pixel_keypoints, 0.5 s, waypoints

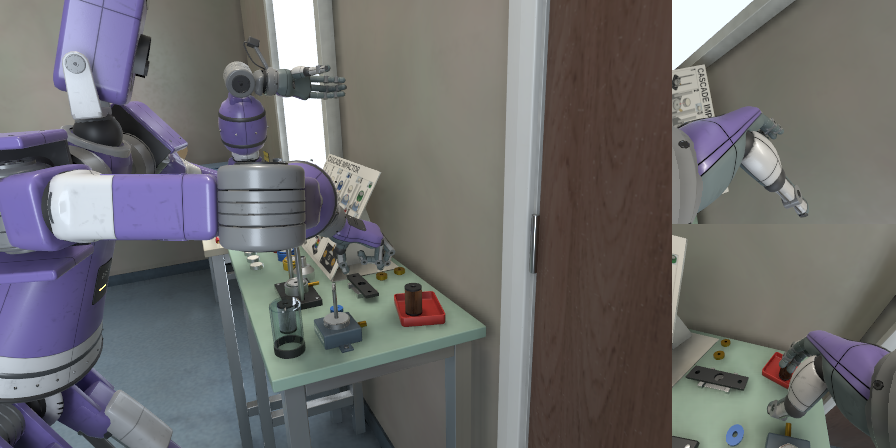R 54 82 933, 7 79 61, 98 -17 11, 54, tips 15 12 124, 24 81 125, 6 81 125, -10 40 66. L -6 -353 1103, 95 -2 -31, -31 1 -95, 96, tips 15 12 123, 21 -106 124, 4 -106 125, -13 -107 122. Base. Camera 473, -8 -96 -28

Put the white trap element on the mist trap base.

R443497533434589475462574508t500501500i500500500r500500500 L451287500 B500500500
